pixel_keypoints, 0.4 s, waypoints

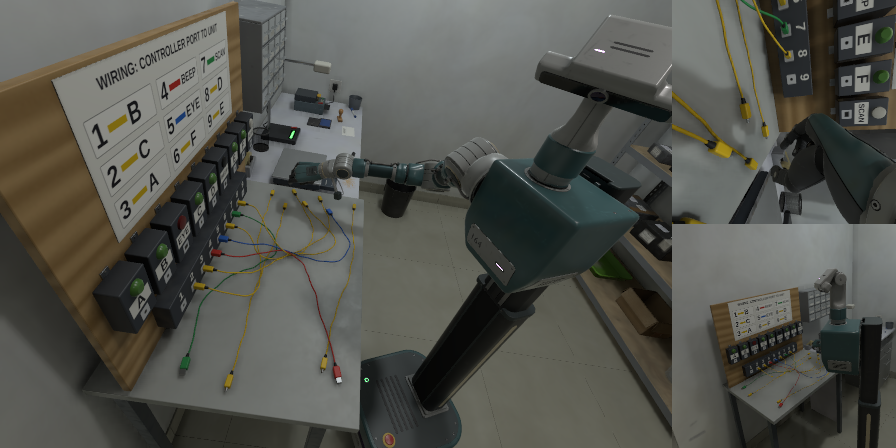R -153 -161 1244, -46 14 88, -88 1 -47, 16, tips 15 25 124, 16 69 125, 6 44 74, -10 40 66, -21 39 59. Base. Camera 1562, 15 -75 -65

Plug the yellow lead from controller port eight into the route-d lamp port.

R473436514463441511458444516t500500500i499500500m500500500r500500500l500500500 B500500500
